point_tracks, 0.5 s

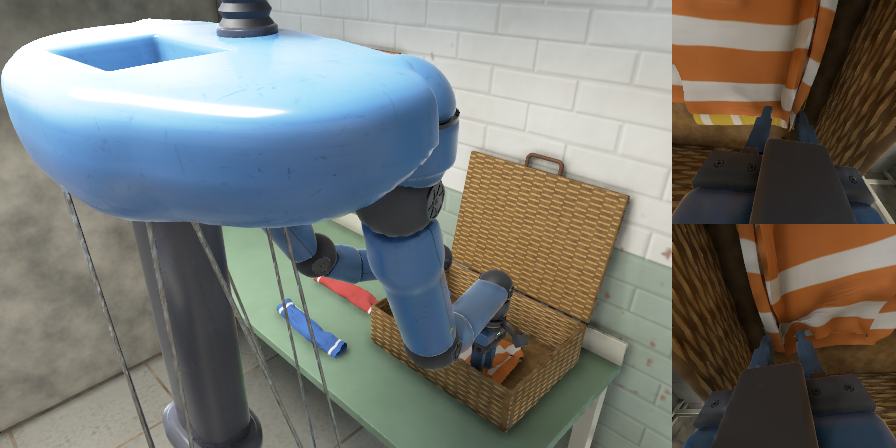R 348 340 1249, -2 91 42, 71 -28 64, 35. L 238 284 1359, -3 90 43, -75 27 -61, 35. Base. Camera 1772, -3 -88 -47
0: (487.6, 323.8, 1.199)
1: (474.0, 370.4, 1.232)
2: (486.3, 360.0, 1.267)
10: (431.3, 293.1, 1.308)
11: (419.7, 336.4, 1.342)
12: (433.1, 328.1, 1.376)
base: (0.000, 0.000, 0.000)

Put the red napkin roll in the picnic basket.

0: (485.1, 312.7, 1.172)
1: (470.4, 361.1, 1.203)
2: (483.0, 351.2, 1.239)
10: (427.9, 282.6, 1.282)
11: (415.6, 327.4, 1.313)
12: (429.4, 319.6, 1.347)
